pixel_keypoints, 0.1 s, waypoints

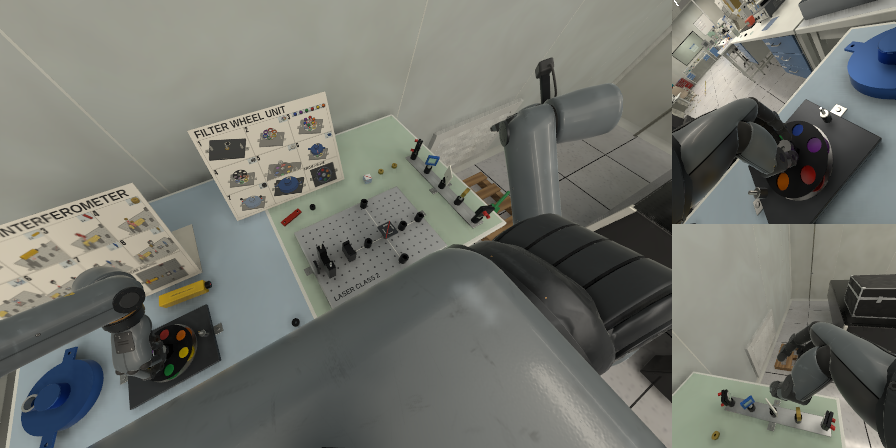R 414 -243 547, -26 -13 96, 92 -34 20, 19, tips 17 22 123, 26 71 125, 6 44 75, -13 40 66. L -426 305 532, 0 49 87, -19 -86 48, 18, tips 21 -30 123, 25 -63 124, 6 -66 124, -13 -42 57. Base. Head -28 60. Camera 674, 0 -49 -87

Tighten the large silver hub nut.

R729323500661354499675347502t500499500i500500500m500500500r500500500 L279690499323681492320698506t495478492i499509497m500513495r500500500 B500500500 E501500
